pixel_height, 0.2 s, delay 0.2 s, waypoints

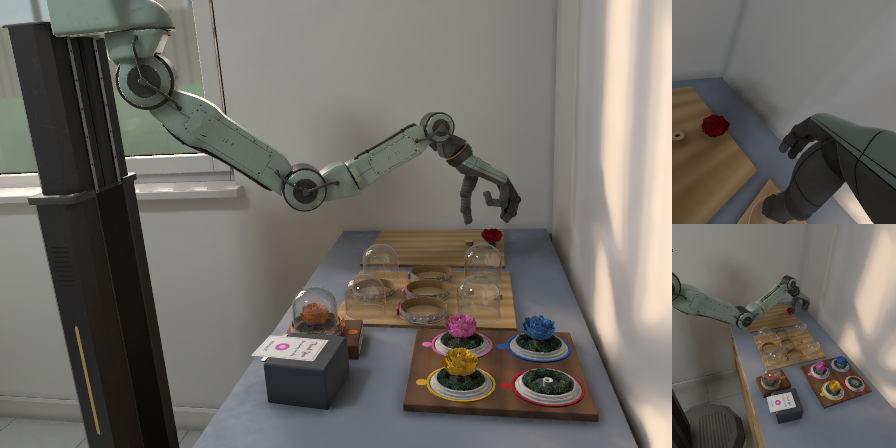R 345 402 1417, 0 100 0, 100 0 3, 72, tips 20 10 149, 31 101 150, 8 102 150, -13 48 79. Base. Camera 550, -2 27 96, 100 8 0

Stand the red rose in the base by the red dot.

R489201158501489499501t500500500i500499500m500500500r500500500 B500500500
